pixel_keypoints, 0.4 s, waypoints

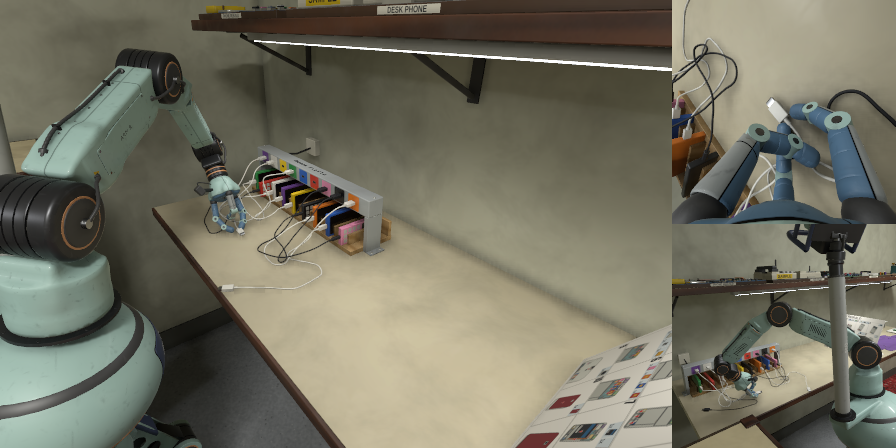R -290 6 1103, 37 93 -8, -48 26 84, 25, tips 0 29 103, 14 8 146, -15 8 146. Base. Camera 536, 1 -89 -46

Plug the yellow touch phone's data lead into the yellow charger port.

R388444504403496499399503506t500501500i501500500m496505502 B500500500
